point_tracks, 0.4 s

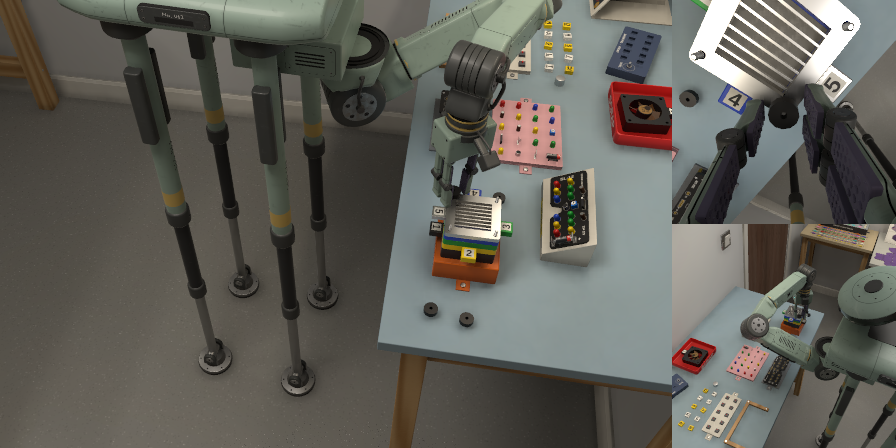R 198 -61 1214, 1 64 76, -91 33 -27, 31. Base. Camera 1025, 0 -64 -77
0: (462.4, 133.5, 1.122)
1: (466.3, 181.7, 1.221)
2: (440.0, 191.2, 1.207)
base: (0.000, 0.000, 0.000)

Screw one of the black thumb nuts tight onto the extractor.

0: (462.3, 133.6, 1.122)
1: (454.0, 175.4, 1.231)
2: (452.4, 197.6, 1.198)
